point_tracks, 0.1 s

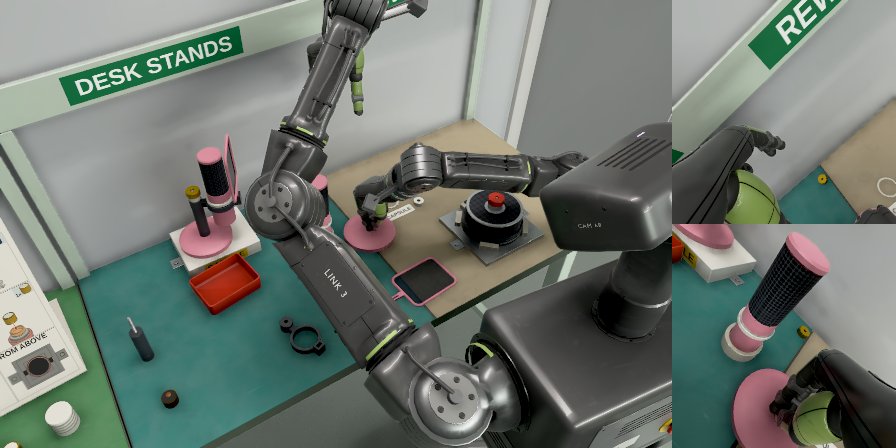R 73 2 1141, 5 72 70, -66 -50 56, 0, tips 12 45 123, 21 49 125, 4 52 125, -13 51 122, -28 52 109. L 15 -231 984, 4 71 71, 38 64 -67, 96, tips 15 12 123, 24 -105 124, 6 -106 125, -10 -40 68, -22 -39 63. Base. Camera 1647, -4 -71 -71
0: (370.7, 178.0, 1.057)
1: (374.6, 226.5, 1.135)
2: (367.7, 221.6, 1.147)
3: (0.012, 0.045, 0.123)
4: (0.021, 0.049, 0.125)
5: (0.004, 0.052, 0.125)
6: (-0.013, 0.051, 0.122)
7: (-0.028, 0.052, 0.109)
10: (341.0, 24.1, 0.899)
11: (357.0, 107.0, 0.945)
12: (331.0, 74.6, 1.023)
13: (0.015, 0.012, 0.123)
14: (0.024, -0.105, 0.124)
15: (0.006, -0.106, 0.125)
16: (-0.010, -0.040, 0.068)
17: (-0.022, -0.039, 0.063)
base: (0.000, 0.000, 0.000)

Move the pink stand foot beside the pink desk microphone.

0: (370.8, 178.1, 1.058)
1: (374.8, 226.6, 1.136)
2: (367.7, 221.5, 1.147)
3: (0.015, 0.049, 0.121)
4: (0.021, 0.046, 0.124)
5: (0.004, 0.051, 0.124)
6: (-0.013, 0.052, 0.122)
7: (-0.028, 0.053, 0.109)
10: (340.1, 25.5, 0.899)
11: (356.2, 108.4, 0.945)
12: (330.2, 75.7, 1.022)
13: (0.015, 0.007, 0.124)
14: (0.024, -0.098, 0.125)
15: (0.006, -0.100, 0.125)
16: (-0.010, -0.040, 0.066)
17: (-0.021, -0.039, 0.060)
